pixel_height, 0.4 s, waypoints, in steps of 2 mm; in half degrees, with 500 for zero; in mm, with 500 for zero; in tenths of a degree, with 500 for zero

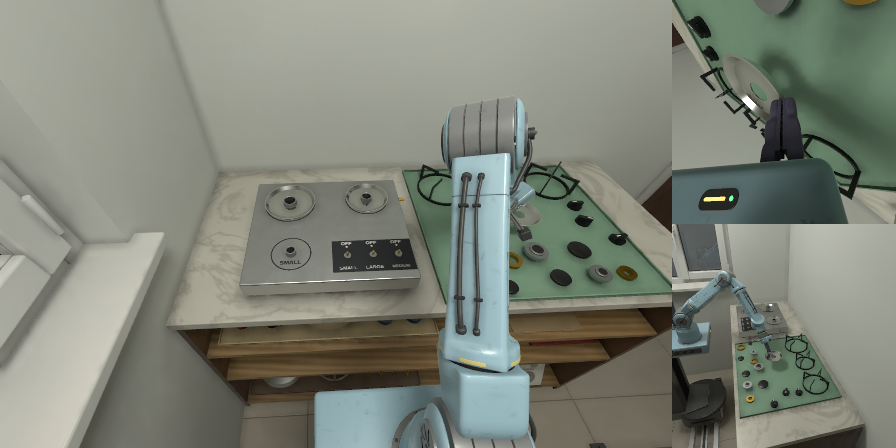R 480 597 584, 57 78 26, -70 63 -33, 0. Base. Camera 1542, 0 73 68, 100 0 0

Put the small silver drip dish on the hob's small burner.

R462221482500482500499
